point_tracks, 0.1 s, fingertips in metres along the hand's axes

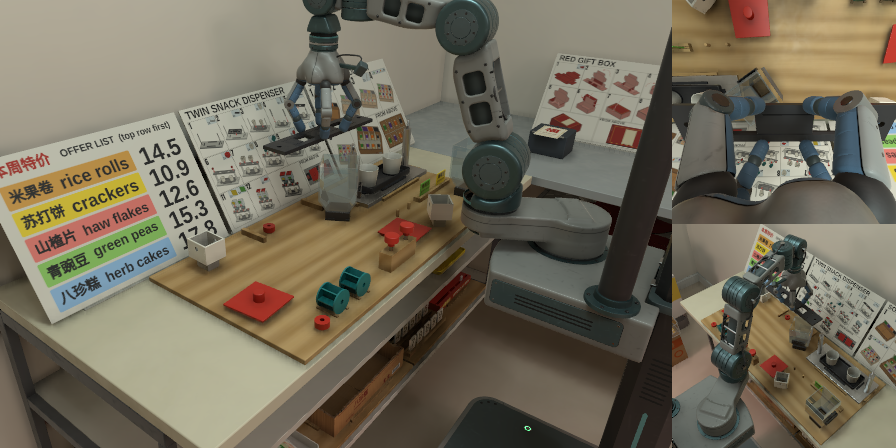R -30 -215 1200, -3 89 46, -99 3 -13, 72, tips 0 -46 156, 46 0 157, 0 45 156, -45 0 156. Base. Camera 607, 2 -89 -45
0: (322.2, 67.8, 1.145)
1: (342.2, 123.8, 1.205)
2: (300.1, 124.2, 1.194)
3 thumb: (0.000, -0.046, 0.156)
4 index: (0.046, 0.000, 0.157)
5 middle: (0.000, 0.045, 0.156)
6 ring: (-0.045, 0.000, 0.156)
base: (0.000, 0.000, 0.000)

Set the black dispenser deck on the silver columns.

0: (339.0, 67.5, 1.201)
1: (354.1, 121.1, 1.260)
2: (320.7, 121.5, 1.250)
3 thumb: (0.000, -0.025, 0.150)
4 index: (0.014, 0.000, 0.145)
5 middle: (0.000, 0.014, 0.145)
6 ring: (-0.015, 0.000, 0.146)
